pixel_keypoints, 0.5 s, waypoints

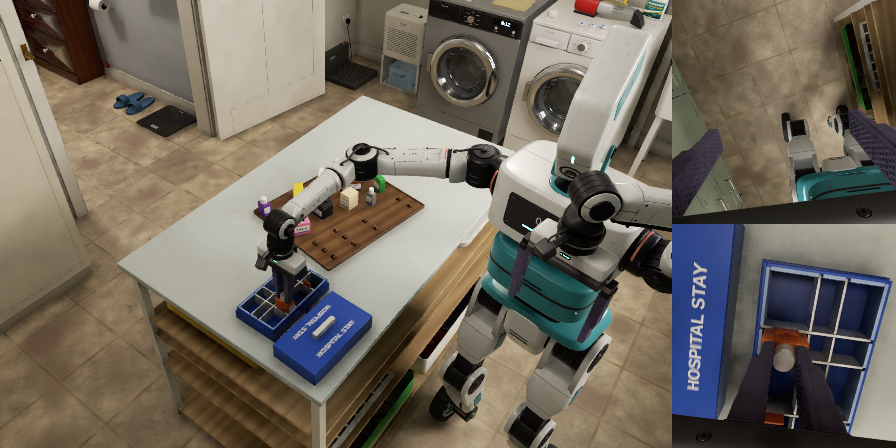R -141 195 1549, -1 75 66, -80 -41 45, 21. L 376 153 1008, -1 75 66, -67 -50 55, 128. Base. Camera 1259, 1 -75 -66

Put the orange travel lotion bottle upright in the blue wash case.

R446564506451612508445607502 L729556500
